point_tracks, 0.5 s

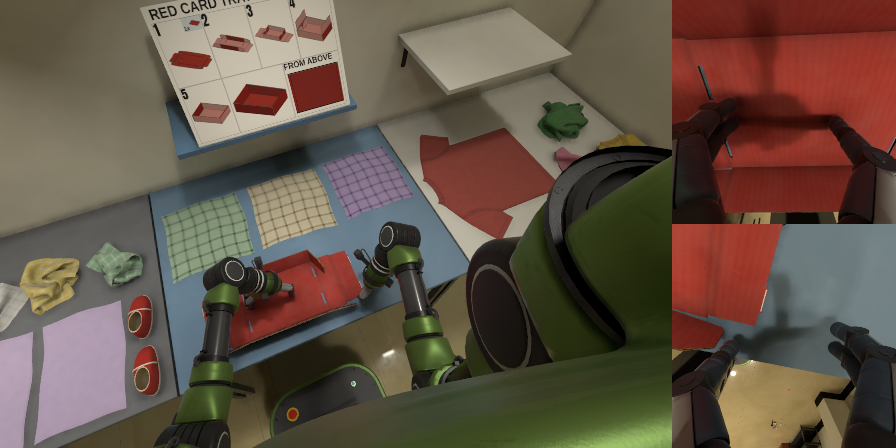R 117 179 935, 7 43 90, 68 -68 27, 100, tips 0 -60 145, 12 58 146, -12 57 146. L -189 220 939, -1 51 86, 97 -21 13, 100, tips 0 59 145, 12 -58 147, -12 -58 147. Base. Camera 940, 0 -51 -86
0: (376.9, 272.0, 0.828)
1: (361.4, 299.4, 0.919)
2: (388.0, 269.4, 0.952)
3: (0.000, -0.060, 0.145)
4: (0.012, 0.058, 0.146)
5: (-0.012, 0.057, 0.146)
10: (263.1, 283.9, 0.836)
11: (290.9, 293.0, 0.947)
12: (250.1, 302.8, 0.931)
13: (0.000, 0.059, 0.145)
14: (0.012, -0.058, 0.147)
15: (-0.012, -0.058, 0.147)
base: (0.000, 0.000, 0.000)

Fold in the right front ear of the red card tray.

0: (363.7, 285.0, 0.823)
1: (349.7, 311.6, 0.914)
2: (376.3, 280.5, 0.948)
5: (-0.012, 0.058, 0.146)
10: (263.5, 286.1, 0.845)
11: (288.9, 295.5, 0.955)
12: (253.6, 304.1, 0.942)
13: (0.000, 0.056, 0.146)
14: (0.012, -0.053, 0.148)
15: (-0.012, -0.054, 0.148)
